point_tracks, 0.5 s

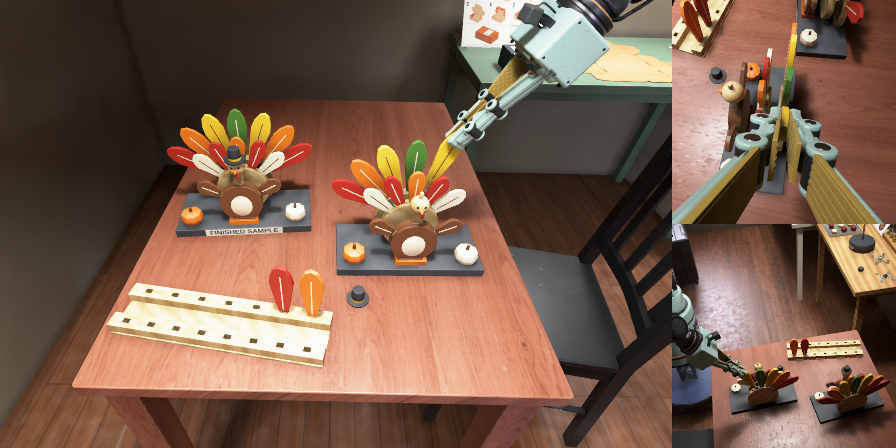R 230 -164 740, -59 62 52, -1 -65 76, 6. Base. Camera 616, 2 -76 -65
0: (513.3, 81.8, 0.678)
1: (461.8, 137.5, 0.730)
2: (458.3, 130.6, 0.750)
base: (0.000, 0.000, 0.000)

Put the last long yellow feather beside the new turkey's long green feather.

0: (504.7, 92.6, 0.690)
1: (454.2, 145.8, 0.745)
2: (451.7, 140.4, 0.760)
